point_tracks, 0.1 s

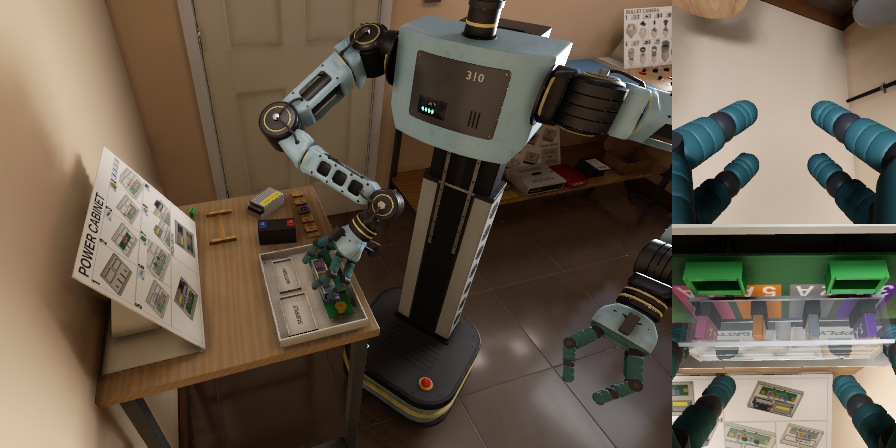R -40 111 927, -66 69 29, 31 61 -73, 103, tips 19 -58 130, 19 61 130, -19 40 133, -19 -40 133. L 383 246 627, -57 82 0, 68 47 -55, 30, tips 19 23 131, 19 -23 131, -19 -24 131, -19 23 131. Base. Camera 733, 2 -77 -64
0: (353.2, 236.1, 0.892)
1: (310.2, 254.1, 0.972)
2: (325.3, 291.9, 0.882)
3: (0.019, -0.058, 0.130)
4: (0.019, 0.061, 0.130)
5: (-0.019, 0.040, 0.133)
6: (-0.019, -0.040, 0.133)
10: (629.1, 319.2, 0.628)
11: (601.7, 394.9, 0.614)
12: (568.3, 372.3, 0.641)
13: (0.019, 0.023, 0.131)
14: (0.019, -0.023, 0.131)
15: (-0.019, -0.024, 0.131)
16: (-0.019, 0.023, 0.131)
base: (0.000, 0.000, 0.000)

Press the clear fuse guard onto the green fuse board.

0: (353.0, 236.3, 0.892)
1: (309.7, 253.2, 0.974)
2: (325.5, 293.2, 0.879)
3: (0.019, -0.062, 0.130)
4: (0.019, 0.066, 0.130)
5: (-0.019, 0.039, 0.133)
6: (-0.019, -0.039, 0.133)
10: (629.1, 319.3, 0.628)
11: (601.6, 395.0, 0.614)
12: (568.2, 372.4, 0.641)
